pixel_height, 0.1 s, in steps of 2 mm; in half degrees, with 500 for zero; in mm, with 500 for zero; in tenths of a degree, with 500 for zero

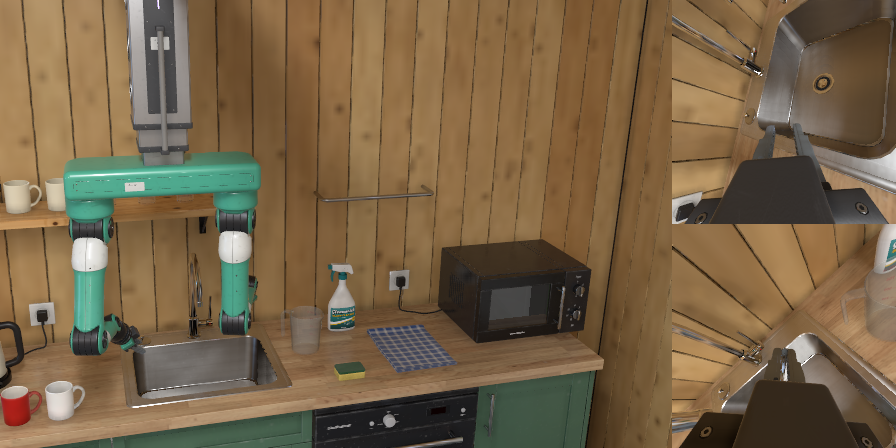R -297 1146 2604, -13 61 78, 79 54 -29, 8. L -614 1218 2399, 19 65 74, 48 60 -64, 26. Base. Camera 2259, 1 31 95, 100 -2 0

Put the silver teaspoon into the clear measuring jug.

R262293570510504484492 L139345520500500500500 B500500500
